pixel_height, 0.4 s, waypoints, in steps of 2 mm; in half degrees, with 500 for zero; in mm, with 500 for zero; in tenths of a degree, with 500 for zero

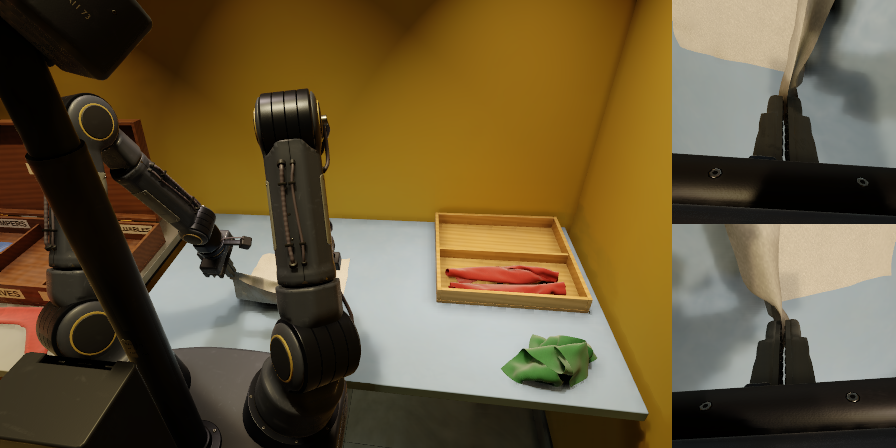R -71 721 825, 6 93 37, 16 -38 91, 2. L -327 720 870, 6 92 38, -16 38 -91, 2. Base. Camera 1634, -4 56 83, 100 7 0

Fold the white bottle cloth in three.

R324298438502500499498 L227291438501500500498 B500500500
